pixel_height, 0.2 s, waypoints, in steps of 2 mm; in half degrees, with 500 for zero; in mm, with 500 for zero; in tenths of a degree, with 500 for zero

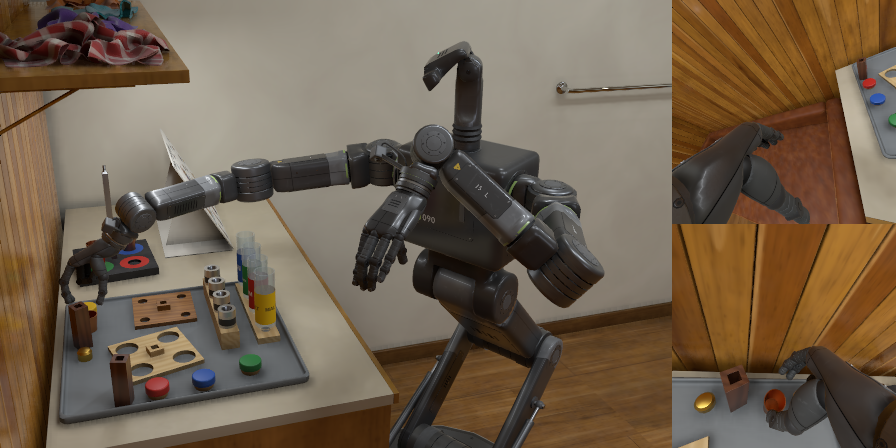R -547 756 1395, -3 94 -34, -99 1 11, 53, tips 15 13 125, 23 81 126, 6 81 125, -10 40 66, -21 39 60. L 86 530 1095, 0 100 0, 67 -1 74, 96, tips 15 12 123, 21 -106 124, 4 -106 125, -13 -107 122, -28 -104 102. Base. Camera 1665, 1 38 93, 100 -1 0

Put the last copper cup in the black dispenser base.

R084300451500499500499t500500500i500500500m500499500r500500500l500501499 L381268567500500500500 B500500500
